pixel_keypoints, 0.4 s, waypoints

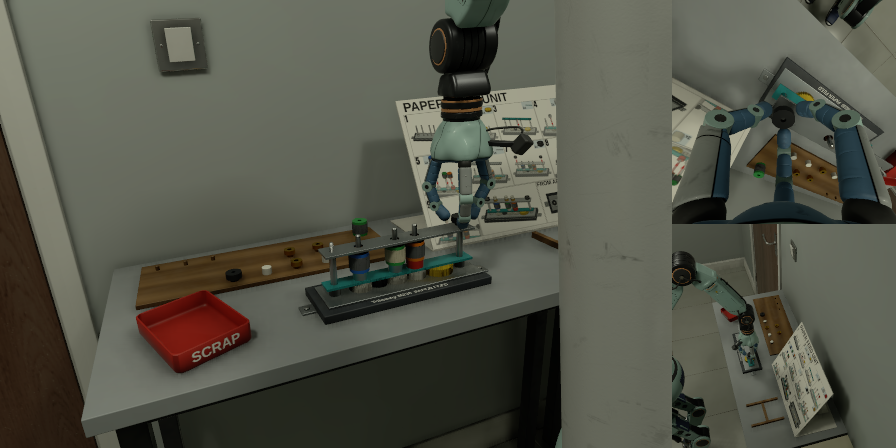R 196 -16 748, 7 94 34, -91 20 -37, 33, tips 0 -24 147, 22 12 147, -21 12 146. Base. Camera 357, -7 -94 -34

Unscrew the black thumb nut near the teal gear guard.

R623371499640486468604480531t500500500i500500500m499501500 B500500500
